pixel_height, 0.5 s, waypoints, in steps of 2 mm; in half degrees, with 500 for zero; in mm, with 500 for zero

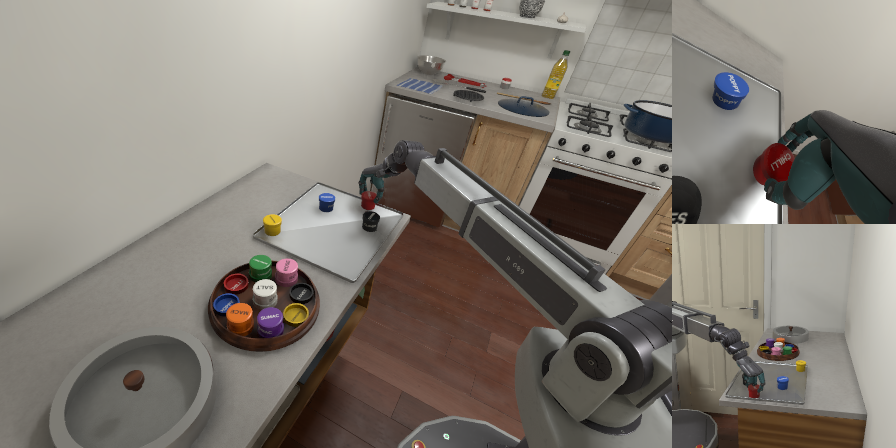R 170 654 1049, 0 100 0, -61 0 80, 48, tips 15 15 122, 24 78 123, 6 78 123, -8 30 76, -18 31 68. Camera 1565, 5 60 80, 100 -9 0

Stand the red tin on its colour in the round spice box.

R368187470500500500485t502524494i499488499m500487497r500498493l502499492
